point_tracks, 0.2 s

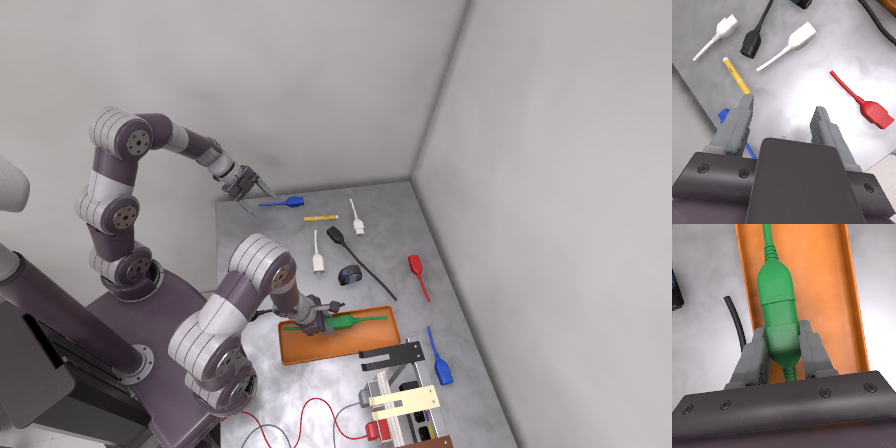R -25 290 1094, 43 45 78, 18 81 -56, 34. L -219 -60 1136, 56 59 58, -59 78 -23, 66. Base. Camera 1905, 6 -58 -82
0: (306.1, 311.7, 1.001)
1: (324.9, 314.0, 1.110)
2: (328.0, 331.8, 1.079)
10: (233.7, 176.5, 1.066)
11: (253.1, 213.9, 1.126)
12: (271.1, 192.2, 1.146)
base: (0.000, 0.000, 0.000)

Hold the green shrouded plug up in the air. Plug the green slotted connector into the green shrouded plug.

0: (305.8, 312.4, 1.005)
1: (325.0, 316.1, 1.111)
2: (327.4, 330.7, 1.086)
10: (233.7, 176.5, 1.066)
11: (253.1, 214.0, 1.126)
12: (271.1, 192.2, 1.145)
